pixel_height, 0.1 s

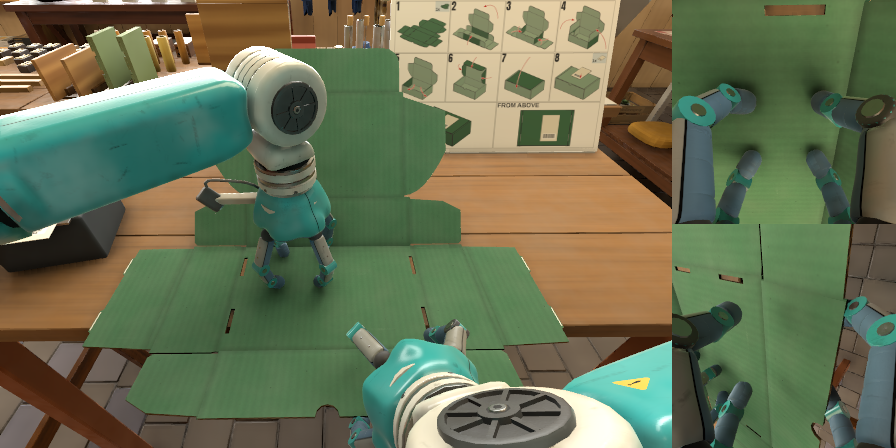R 60 311 135, -1 81 58, -70 41 -58, 81, tips 0 -47 123, 48 0 123, 0 48 124, -46 0 123. L -46 319 280, 3 100 0, -71 2 71, 56, tips 0 34 123, 35 0 123, 0 -35 123, -35 0 123. Base. Head 0 42. Camera 335, 0 67 75, 100 0 0

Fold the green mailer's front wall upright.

R400358038487500500499t500500500i499500500m500499500r500500500 L299268005500499498505t500504501i499500502m500500500r500500500 B500500500
